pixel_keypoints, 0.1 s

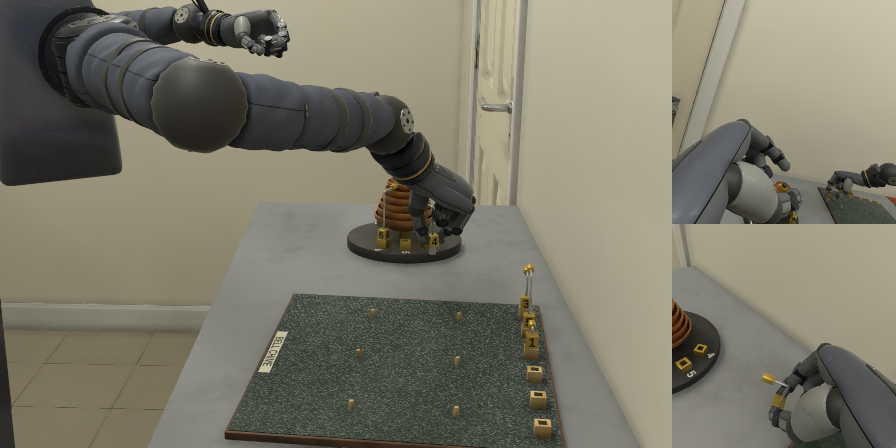R 136 16 1355, -10 81 58, 96 -8 28, 2, tips 15 35 124, 16 58 125, 7 45 63, -10 42 56, -22 42 51. L -113 -305 1653, 31 59 -74, -93 37 -9, 11, tips 15 -28 124, 15 -65 126, 6 -43 74, -10 -40 67, -21 -39 59. Base. Camera 491, 0 -96 -29

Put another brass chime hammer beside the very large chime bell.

R617395539595501537606499537t501513496i502487495m500500500r500499501l501499500 L417187500424238500444226500t500500500i500500500m500500500r500500500l500500500
